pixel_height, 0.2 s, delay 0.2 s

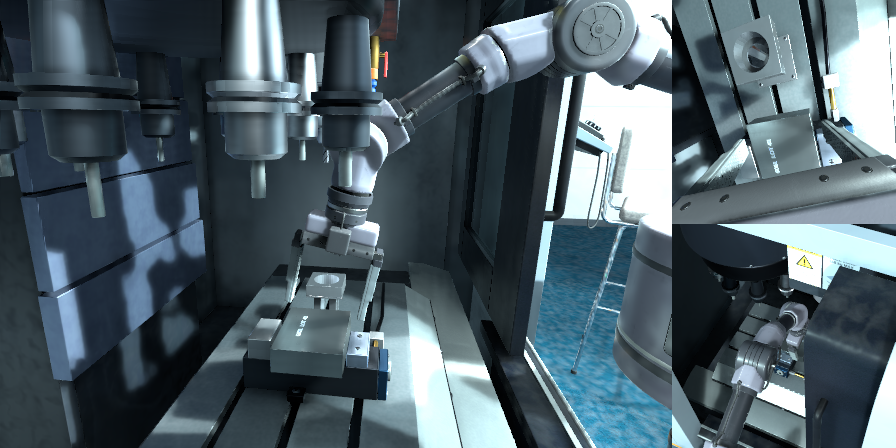R -13 290 600, -19 98 2, 97 20 -13, 110. Camera 408, 0 25 97, 100 -1 0

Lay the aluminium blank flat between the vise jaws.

R361277164504500525500
